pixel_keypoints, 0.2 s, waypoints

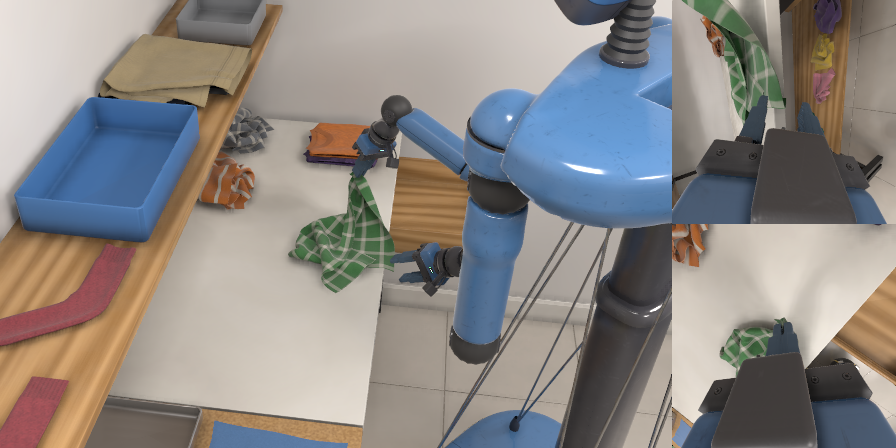R 61 -139 2110, -38 60 71, 80 -18 58, 2. L 161 109 2006, -72 13 68, 43 85 30, 45. Base. Camera 2083, 2 -79 -62

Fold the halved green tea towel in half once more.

R541373500520420501525418499 L598555503564578503553545503 B500500500
